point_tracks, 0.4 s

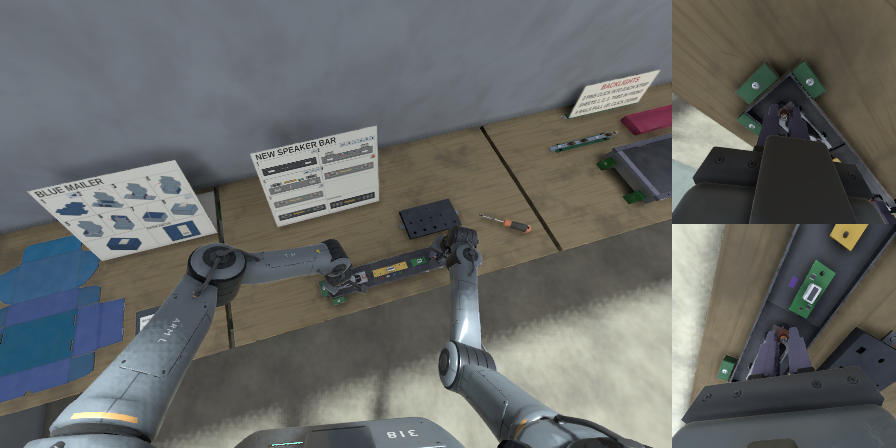R 384 123 931, 0 38 93, -81 -55 22, 17. L 4 218 892, 0 38 93, 59 -75 30, 18. Base. Head -4 68. Camera 945, 0 -38 -93
0: (448.2, 245.8, 0.820)
1: (439.0, 257.7, 0.926)
2: (430.3, 252.1, 0.935)
10: (336.1, 276.4, 0.781)
11: (339.0, 277.9, 0.898)
12: (333.0, 286.2, 0.886)
base: (0.000, 0.000, 0.000)
head: (-0.070, 1.185)

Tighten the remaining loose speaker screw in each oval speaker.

0: (448.2, 245.6, 0.819)
1: (438.9, 257.4, 0.926)
2: (430.5, 252.0, 0.935)
10: (336.9, 276.7, 0.781)
11: (339.6, 278.2, 0.898)
12: (333.8, 286.4, 0.887)
